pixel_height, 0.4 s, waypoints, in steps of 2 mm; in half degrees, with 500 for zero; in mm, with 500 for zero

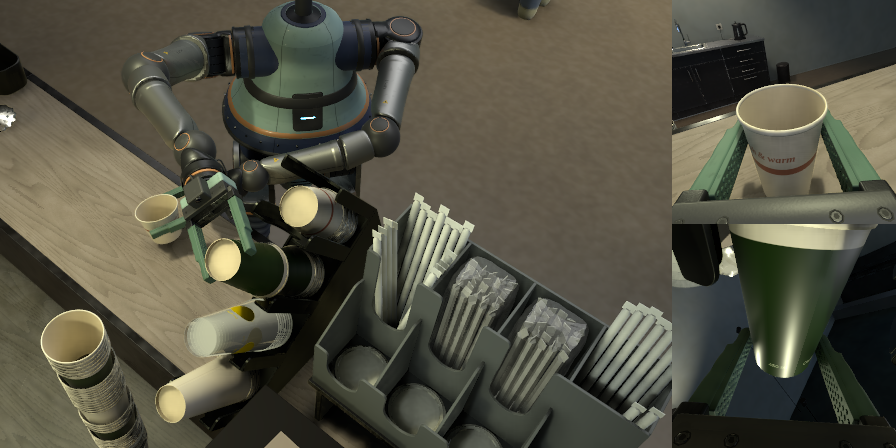R -106 795 565, 33 -2 -95, 77 -57 28, 63. L -314 1110 882, -88 14 -45, -46 1 89, 63. Camera 2258, 4 78 62, 100 -6 0

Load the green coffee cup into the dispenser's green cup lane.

R234264722507493493499 L150219574500500500499
